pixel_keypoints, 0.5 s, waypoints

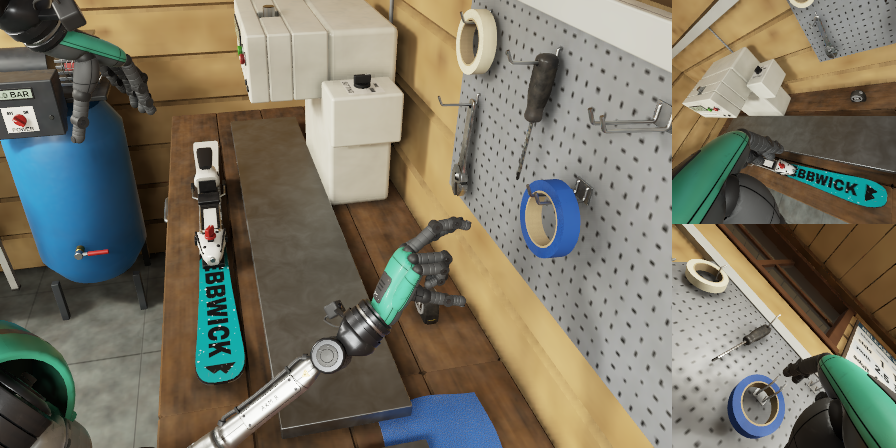R 176 57 833, 98 -11 19, -5 -95 -30, 96, tips 15 -12 123, 24 106 124, 6 107 125, -10 40 66, -22 39 60. L -305 -144 798, 0 84 55, -54 46 -71, 96, tips 15 12 123, 21 -106 124, 4 -106 125, -13 -107 122, -28 -104 102. Camera 848, 0 -84 -55

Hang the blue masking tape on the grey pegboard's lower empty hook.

done
